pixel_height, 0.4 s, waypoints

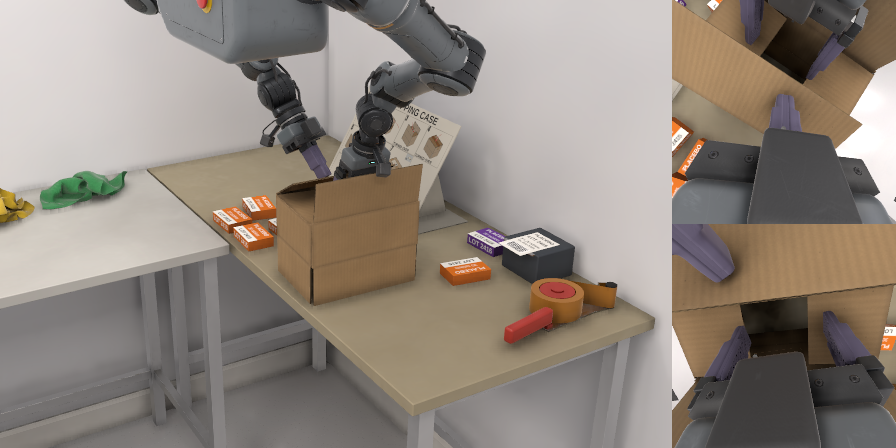R 51 771 1859, -14 96 23, 85 0 53, 94. L -24 735 1908, 50 77 -40, -62 0 -79, 0. Base. Camera 972, 0 41 91, 100 -1 0

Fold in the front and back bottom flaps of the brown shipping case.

R356197200500500500499 L323184210501499501500 B500500500
